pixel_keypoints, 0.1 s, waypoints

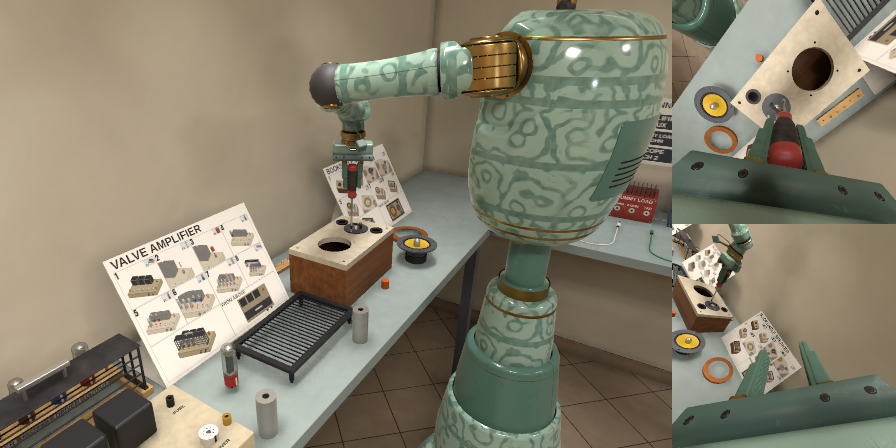R 531 -414 1606, -99 14 6, -13 -97 21, 42. L 46 -117 1379, -1 92 40, -100 -1 1, 29. Base. Camera 735, 0 -92 -40

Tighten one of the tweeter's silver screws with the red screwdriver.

R692306501658327501654302500 L517378501514437506518440495 B500500500
